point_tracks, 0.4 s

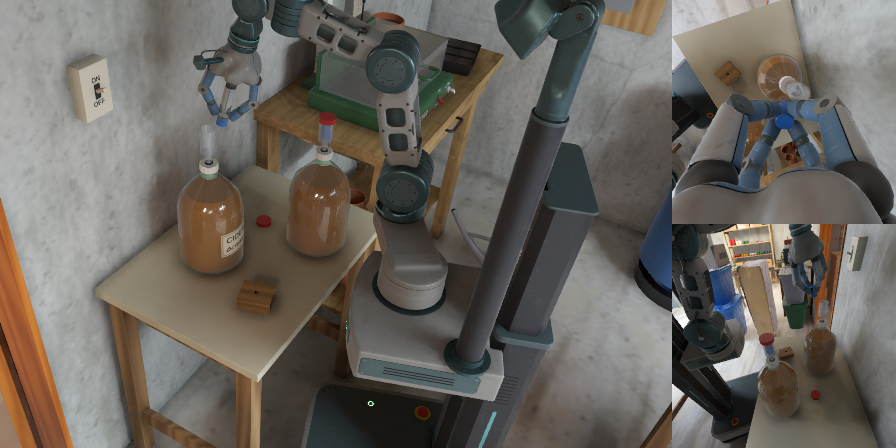R -238 -242 1386, -32 70 64, 3 -67 75, 19, tips 0 -19 157, 20 0 158, 0 20 157, -18 0 158. Base. Camera 1149, 9 -77 -63
0: (236.5, 61.7, 1.310)
1: (222.6, 114.8, 1.372)
2: (225.5, 105.0, 1.401)
3: (0.000, -0.019, 0.157)
4: (0.020, 0.000, 0.158)
5: (0.000, 0.020, 0.157)
6: (-0.018, 0.000, 0.158)
base: (0.000, 0.000, 0.000)

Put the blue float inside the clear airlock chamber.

0: (210.6, 54.8, 1.320)
1: (208.0, 108.8, 1.387)
2: (210.4, 103.1, 1.406)
3: (0.000, -0.014, 0.155)
4: (0.010, 0.000, 0.153)
5: (0.000, 0.012, 0.153)
6: (-0.008, 0.000, 0.153)
base: (0.000, 0.000, -0.001)
